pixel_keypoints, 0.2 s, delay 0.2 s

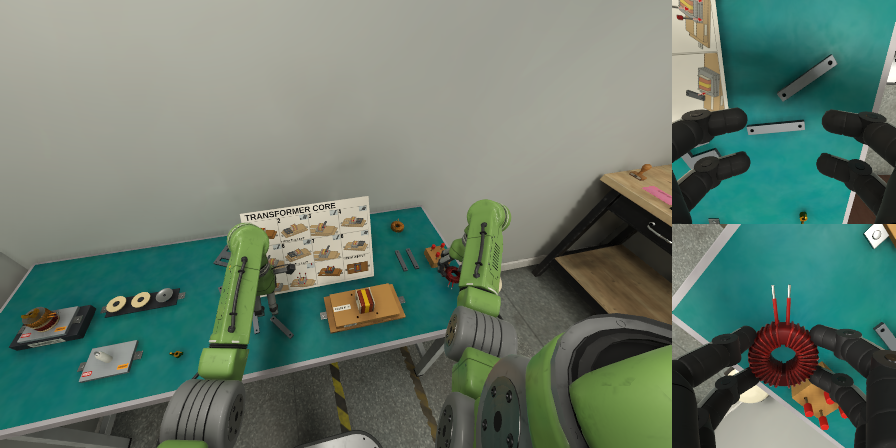R 375 155 819, 0 68 73, -86 -37 35, 39, tips 19 -28 146, 18 27 146, -18 27 146, -18 -28 146. L -195 215 750, 0 70 72, 21 70 -68, 50, tips 18 33 132, 18 -33 132, -18 -33 132, -18 33 132. Base. Head -12 46. Camera 828, 0 -69 -72

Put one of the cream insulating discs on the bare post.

R604547455598590457585576460t500510497i500485495m500485496r500516495 L424575500433628496432591504t500500500i500500500m500500500r500500500 B500500500
